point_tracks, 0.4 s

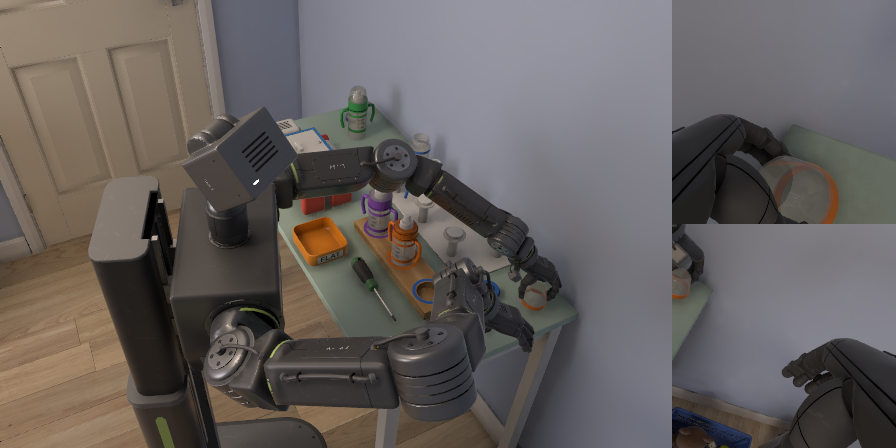R 296 213 1173, 0 74 67, 100 -6 7, 80, tips 13 -7 104, 18 86 105, 3 86 105, -11 86 102, -24 85 87. L 464 163 1470, 0 74 67, -100 0 0, 47, tips 13 -5 105, 20 -65 105, 6 -65 105, -8 -34 49, -18 -33 44. Base. Camera 1147, 0 -74 -67
0: (507.8, 295.3, 1.092)
1: (469.1, 340.7, 1.169)
2: (522.2, 336.6, 1.177)
3: (0.013, -0.007, 0.104)
4: (0.018, 0.086, 0.105)
5: (0.003, 0.086, 0.105)
6: (-0.011, 0.086, 0.102)
7: (-0.024, 0.085, 0.087)
10: (547.7, 256.9, 1.390)
11: (521.4, 293.5, 1.470)
12: (550.4, 293.5, 1.470)
13: (0.013, -0.005, 0.105)
14: (0.020, -0.065, 0.105)
15: (0.006, -0.065, 0.105)
16: (-0.008, -0.034, 0.049)
17: (-0.018, -0.033, 0.044)
base: (0.000, 0.000, 0.000)

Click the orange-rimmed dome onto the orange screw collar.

0: (507.5, 295.3, 1.092)
1: (468.7, 340.7, 1.169)
2: (522.1, 336.6, 1.177)
3: (0.013, -0.008, 0.104)
7: (-0.024, 0.085, 0.088)
10: (541.9, 215.8, 1.329)
11: (517.9, 255.8, 1.411)
12: (541.8, 257.0, 1.408)
13: (0.014, -0.019, 0.104)
14: (0.019, -0.058, 0.104)
15: (0.005, -0.058, 0.103)
16: (-0.008, -0.034, 0.048)
17: (-0.018, -0.034, 0.043)
